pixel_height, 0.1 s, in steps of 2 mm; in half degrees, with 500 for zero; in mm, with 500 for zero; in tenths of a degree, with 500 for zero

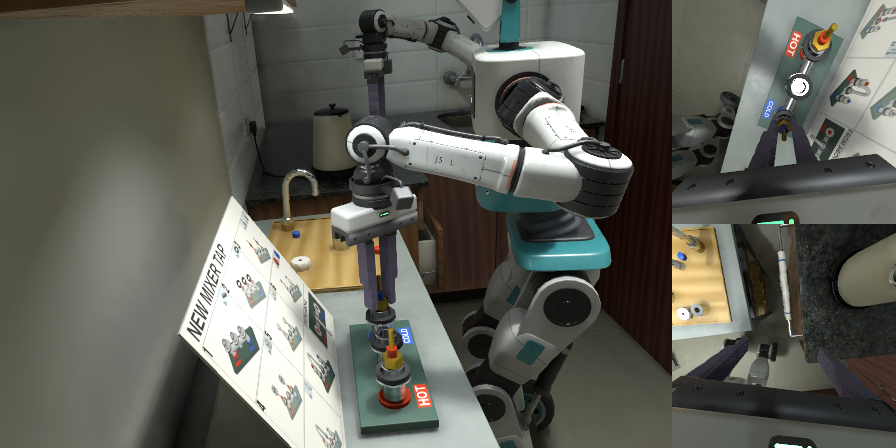R 97 297 1526, 0 100 0, 20 0 98, 128. L 34 433 744, 0 100 0, -84 0 -54, 24. Base. Camera 1367, -3 37 93, 100 9 0

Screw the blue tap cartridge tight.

R377117535 L379297467500496500497 B500500500
